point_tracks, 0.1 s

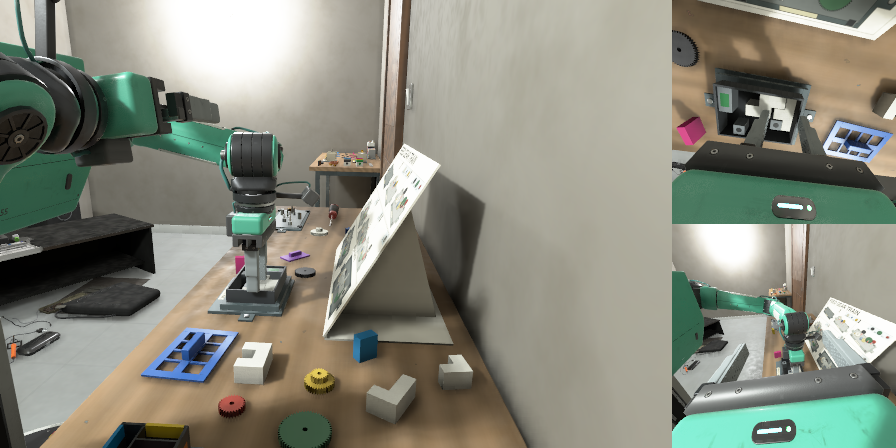R -193 -113 451, 15 -18 97, 98 -8 -17, 110. L -135 93 709, -2 97 25, -5 25 -97, 43. Base. Camera 1124, 2 -97 -25
0: (73.2, 109.1, 0.334)
1: (104.2, 125.6, 0.462)
2: (213.3, 111.4, 0.440)
10: (254.2, 208.9, 0.679)
11: (251.5, 284.7, 0.678)
12: (260.2, 270.8, 0.739)
base: (0.000, 0.000, 0.000)

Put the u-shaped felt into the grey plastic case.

0: (82.4, 112.6, 0.338)
1: (109.6, 130.1, 0.465)
2: (218.6, 116.1, 0.445)
10: (254.0, 205.9, 0.677)
11: (251.3, 281.9, 0.676)
12: (260.1, 268.2, 0.738)
